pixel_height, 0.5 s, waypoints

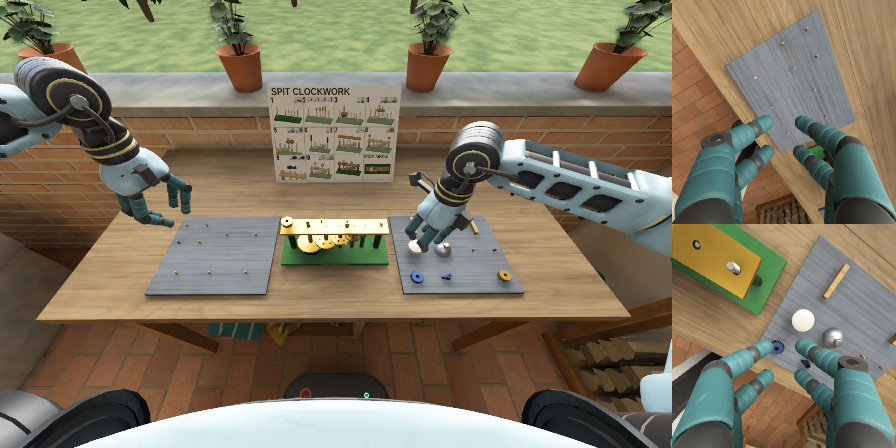R 201 414 284, 0 100 1, 85 0 53, 23, tips 19 -19 131, 19 19 131, -19 19 131, -19 -19 131. L -333 340 296, 0 100 0, 46 0 89, 21, tips 19 19 131, 19 -18 131, -19 -19 131, -19 18 131. Base. Head 0 52. Camera 550, 0 79 61, 100 0 0

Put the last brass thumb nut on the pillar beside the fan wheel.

R516262089500475500499t500500500i500500500m500501500r500499500 L169210211500500500501t500501500i500500500m500500500r500500500 B500500500
